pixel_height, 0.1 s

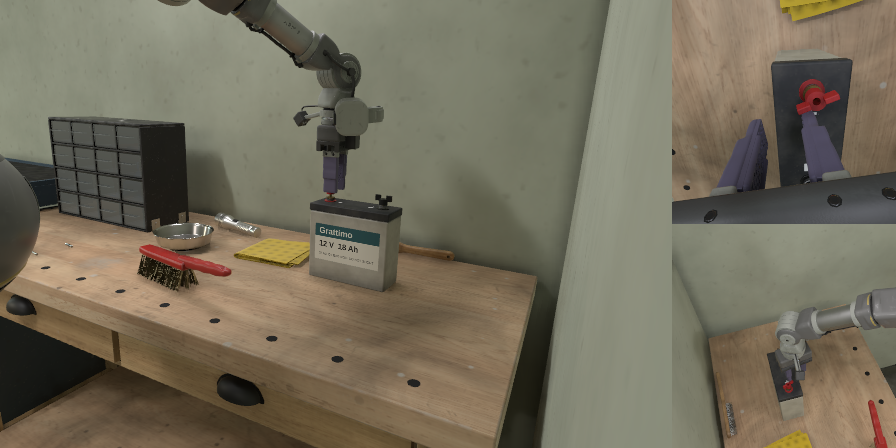R 3 166 944, 0 100 0, 35 0 94, 34. Camera 375, 1 26 97, 100 -4 0

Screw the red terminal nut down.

R321183210500489500499
